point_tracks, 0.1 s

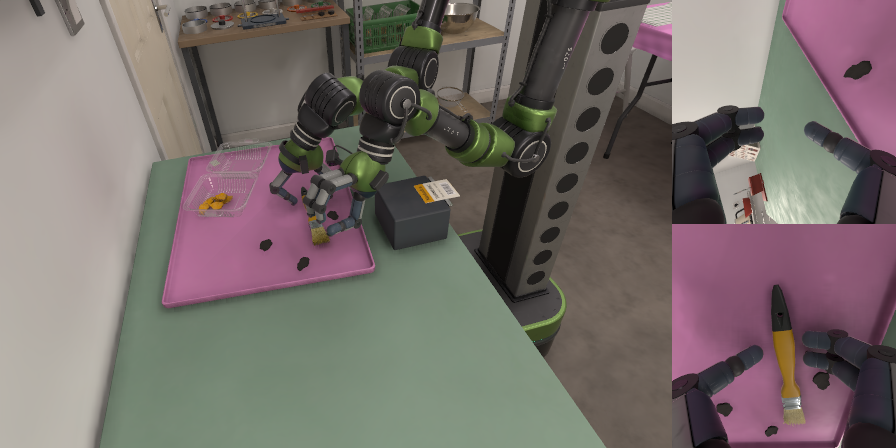R -63 -49 940, 7 76 64, 97 -20 13, 38, tips 0 -30 130, 12 26 130, -12 26 131. L -25 5 703, -62 77 -14, 40 46 79, 39, tips 0 29 129, 12 -27 130, -12 -27 131. Base. Camera 1411, -7 -76 -64
0: (299.7, 153.0, 0.864)
1: (293.4, 203.1, 0.937)
2: (319.4, 198.0, 0.944)
3: (0.000, -0.030, 0.130)
4: (0.012, 0.026, 0.130)
5: (-0.012, 0.026, 0.131)
10: (364.1, 170.6, 0.720)
11: (327.2, 234.0, 0.726)
12: (311.7, 217.5, 0.679)
13: (0.000, 0.029, 0.129)
14: (0.012, -0.027, 0.130)
15: (-0.012, -0.027, 0.131)
base: (0.000, 0.000, 0.000)

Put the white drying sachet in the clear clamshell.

0: (289.4, 133.9, 0.853)
1: (284.0, 185.3, 0.928)
2: (310.2, 181.8, 0.931)
3: (0.000, -0.028, 0.130)
5: (-0.012, 0.026, 0.130)
10: (364.1, 170.6, 0.720)
11: (327.0, 234.0, 0.726)
12: (311.7, 217.5, 0.679)
14: (0.012, -0.028, 0.130)
15: (-0.012, -0.028, 0.130)
